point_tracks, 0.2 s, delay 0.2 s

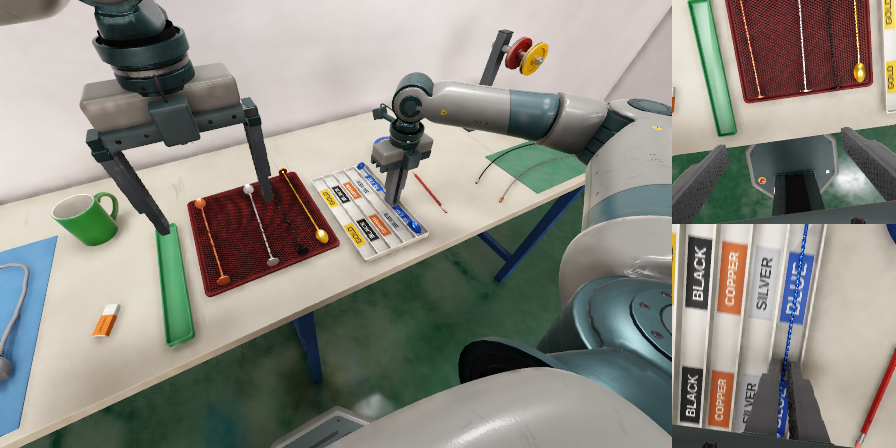R 144 -66 719, 0 66 75, 89 -34 30, 9. L -164 -24 384, 0 66 75, 89 -33 30, 128. Camera 517, 0 -66 -75
0: (399.3, 158.3, 0.629)
1: (386.3, 199.1, 0.715)
2: (395.9, 195.5, 0.724)
10: (179.0, 123.9, 0.294)
11: (267.6, 189.1, 0.406)
12: (156.9, 223.3, 0.362)

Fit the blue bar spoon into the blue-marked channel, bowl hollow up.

0: (399.9, 157.2, 0.626)
1: (386.9, 198.2, 0.712)
2: (396.2, 194.8, 0.721)
10: (178.9, 124.0, 0.294)
11: (267.6, 189.0, 0.406)
12: (157.0, 223.4, 0.362)
